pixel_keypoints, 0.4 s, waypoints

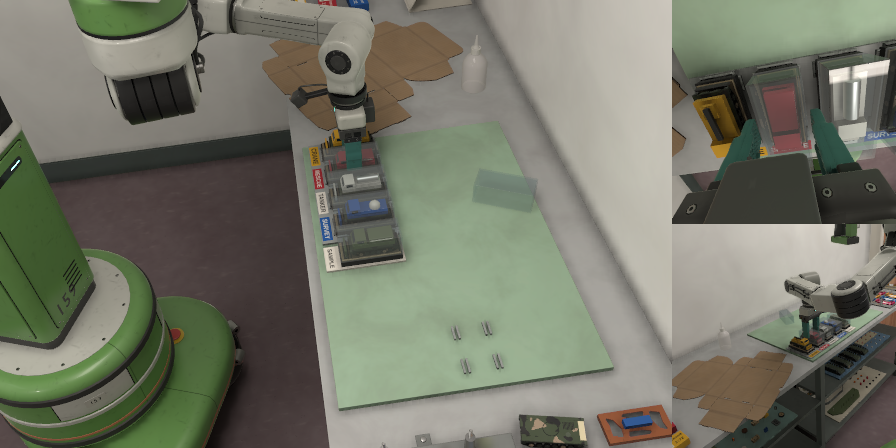R 30 -135 1351, 7 70 71, 13 70 -70, 56. Base. Camera 935, -8 -70 -71

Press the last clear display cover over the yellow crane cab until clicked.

R518293476519355478524392477 B500500500
